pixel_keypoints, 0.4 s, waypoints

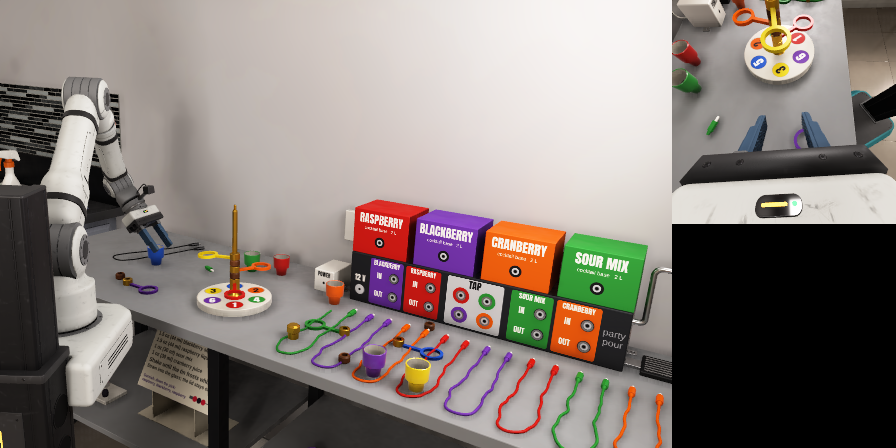R -513 62 1707, 58 81 -4, -38 23 -90, 50. Base. Camera 1518, 5 -97 -26

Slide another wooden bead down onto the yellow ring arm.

R264503542293547538276556541 B500500500
